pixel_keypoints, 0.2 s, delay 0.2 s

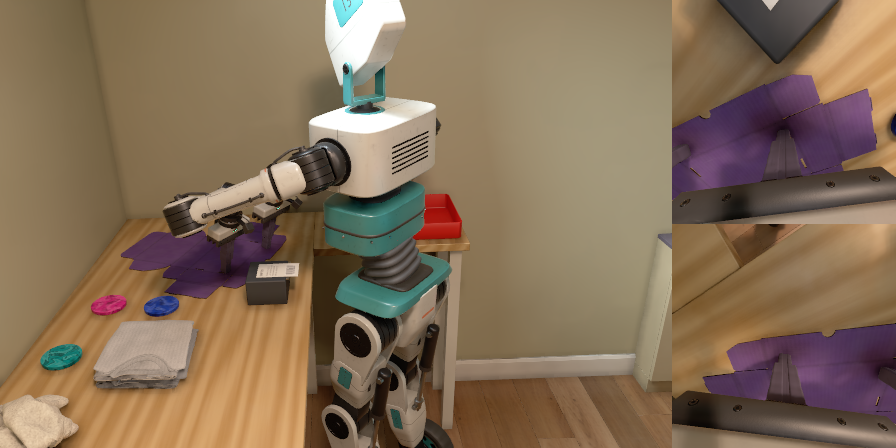R -227 65 1965, -19 82 54, -57 35 -74, 0. L -334 132 1825, -17 83 54, -58 36 -73, 0. Base. Camera 873, -4 -91 -41

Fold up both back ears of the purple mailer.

R442491487442534489435539487 L393521493389571495394567494
